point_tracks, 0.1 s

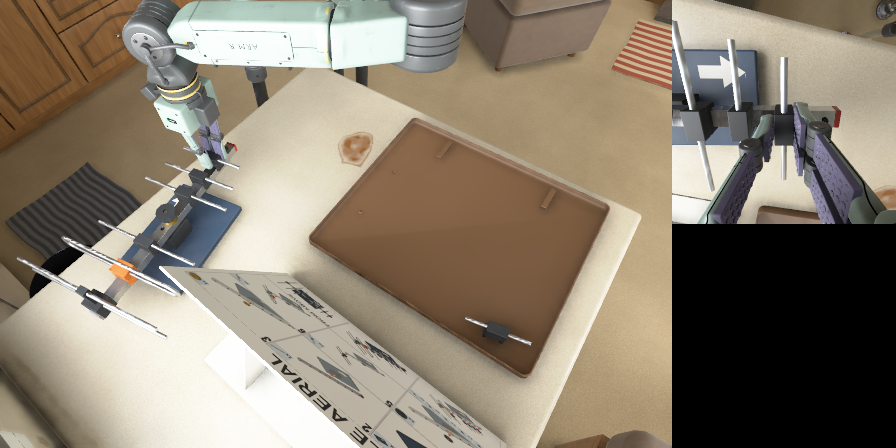R -234 -128 779, 4 54 84, 43 -77 47, 17. Base. Camera 671, -4 -54 -84
0: (186.9, 103.0, 0.678)
1: (203.0, 160.7, 0.770)
2: (214.5, 146.7, 0.787)
base: (0.000, 0.000, 0.000)

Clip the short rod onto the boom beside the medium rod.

0: (188.6, 106.9, 0.684)
1: (205.9, 161.7, 0.779)
2: (214.3, 151.4, 0.792)
